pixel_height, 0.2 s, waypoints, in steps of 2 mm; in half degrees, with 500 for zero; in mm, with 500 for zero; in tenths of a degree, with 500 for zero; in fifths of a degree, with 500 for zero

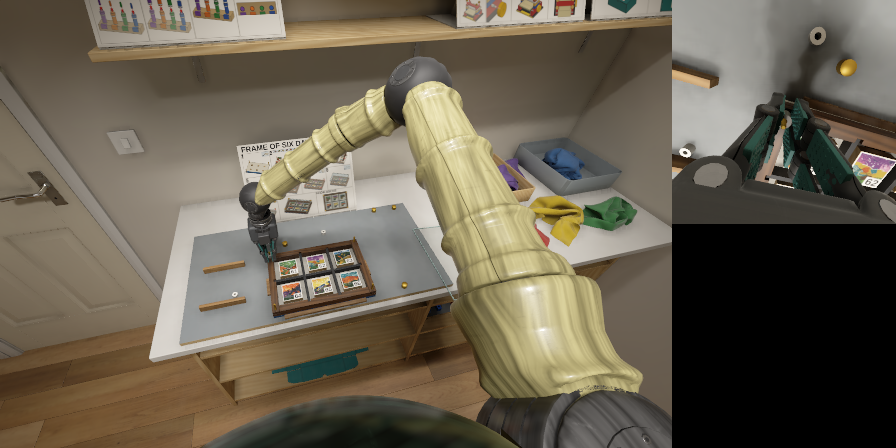R -217 735 621, 0 100 0, 97 0 24, 11. Base. Head -24 44. Camera 1651, 0 70 72, 100 0 0

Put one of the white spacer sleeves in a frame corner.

R268252459499500500511 B500500500 E501500
